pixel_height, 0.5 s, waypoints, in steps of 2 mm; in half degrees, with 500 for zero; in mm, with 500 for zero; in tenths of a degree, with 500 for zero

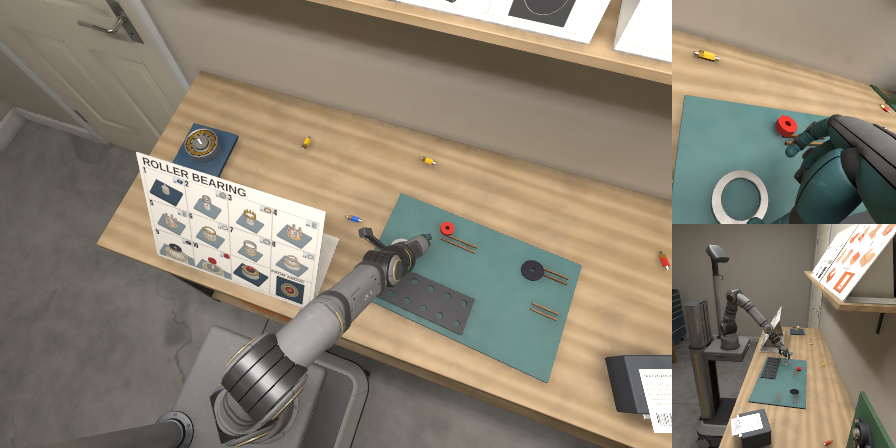R 117 926 300, -10 97 24, 92 0 39, 43, tips 13 1 100, 13 77 100, 5 37 63. Base. Camera 1871, -5 93 36, 100 5 0

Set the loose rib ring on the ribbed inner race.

R401248448500500500499t499500500m500500500 B500500500
